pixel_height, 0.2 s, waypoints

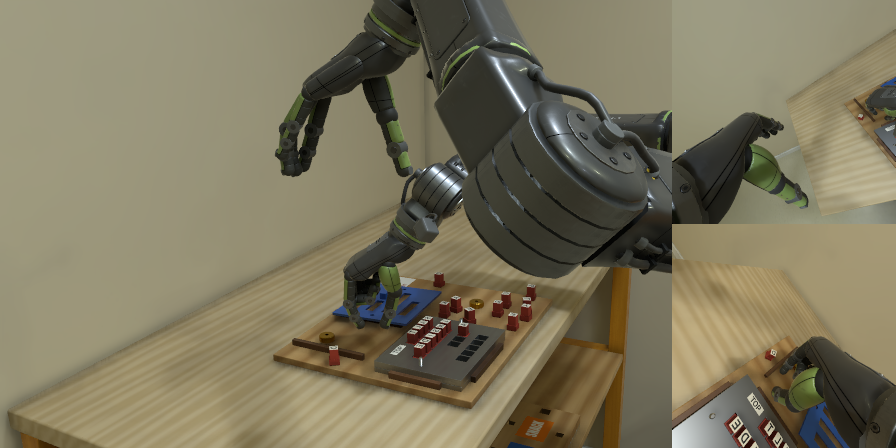R 32 439 999, 1 100 1, -99 0 13, 11, tips 14 29 124, 15 65 125, 6 44 72, -10 40 63, -22 40 58. L 8 147 743, 0 100 0, 91 0 -41, 96, tips 15 12 123, 21 -106 124, 4 -106 125, -13 -107 122, -28 -104 102. Base. Camera 515, -1 27 96, 100 5 0

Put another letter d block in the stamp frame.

R339326072499484501500t500500500i500500500m500500501r500500501l501499501 L350162369500500500500
